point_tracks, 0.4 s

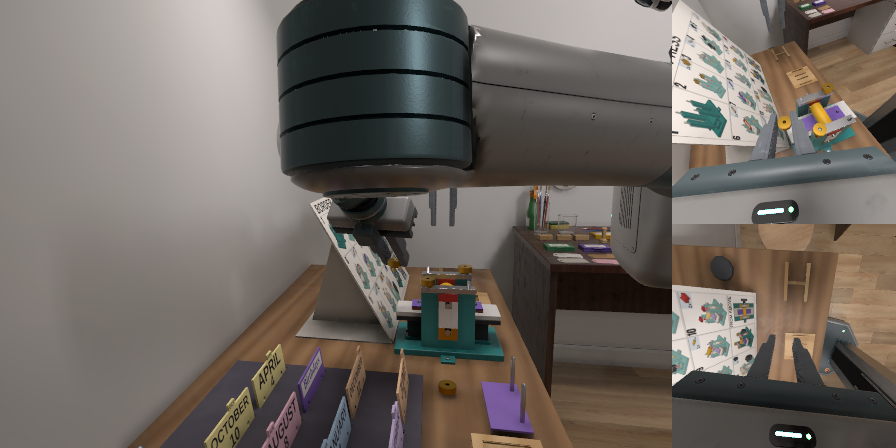R 266 -8 1062, 3 99 17, 95 2 -32, 32. L 107 60 774, 36 52 78, 89 5 -45, 23. Camera 363, -3 -98 -17
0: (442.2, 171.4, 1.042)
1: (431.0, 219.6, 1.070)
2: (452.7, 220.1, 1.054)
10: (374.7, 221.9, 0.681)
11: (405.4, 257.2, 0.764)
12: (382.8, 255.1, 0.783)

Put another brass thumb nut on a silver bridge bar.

0: (442.4, 171.3, 1.042)
1: (431.1, 219.6, 1.070)
2: (452.8, 220.1, 1.054)
10: (411.1, 218.1, 0.721)
11: (431.4, 251.1, 0.809)
12: (421.1, 250.2, 0.819)
